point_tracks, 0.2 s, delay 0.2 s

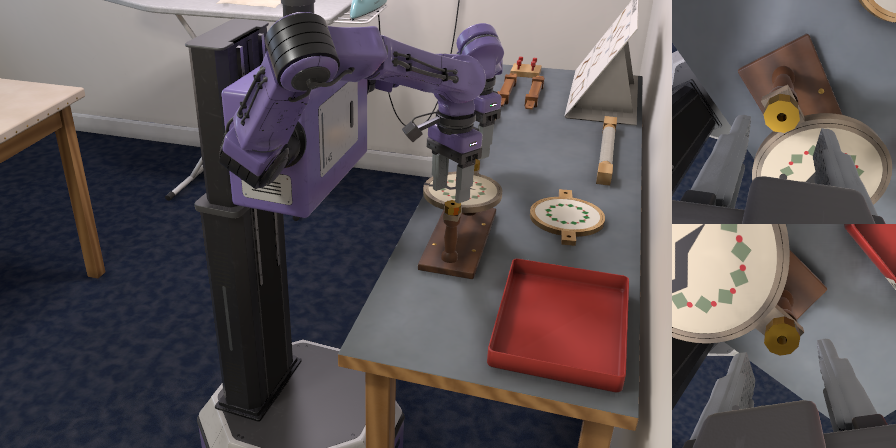R 214 -65 1396, 2 87 50, 56 40 -73, 52. L 282 -158 1554, 2 87 50, 55 41 -73, 52. Base. Camera 1598, -2 -87 -50
0: (454.0, 127.7, 1.336)
1: (437.5, 180.8, 1.422)
2: (463.5, 195.2, 1.370)
10: (475.7, 90.9, 1.495)
11: (483.6, 152.2, 1.528)
12: (459.8, 140.7, 1.581)
base: (0.000, 0.000, 0.000)

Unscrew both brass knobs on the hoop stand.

0: (455.6, 144.3, 1.357)
1: (439.2, 195.7, 1.443)
2: (465.2, 210.2, 1.391)
10: (475.2, 106.2, 1.517)
11: (483.2, 166.2, 1.550)
12: (459.5, 154.5, 1.603)
